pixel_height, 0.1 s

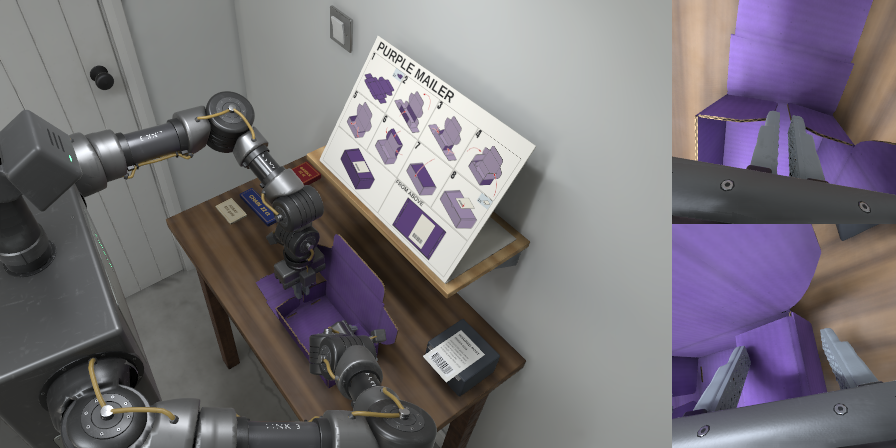R 58 1136 658, 35 77 53, 53 30 -79, 70. L -83 1146 813, 0 100 0, 83 0 56, 11. Base. Camera 1212, 0 74 67, 100 0 0

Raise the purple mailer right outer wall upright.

R360347059490499499501 L301292059500500500502 B500500500
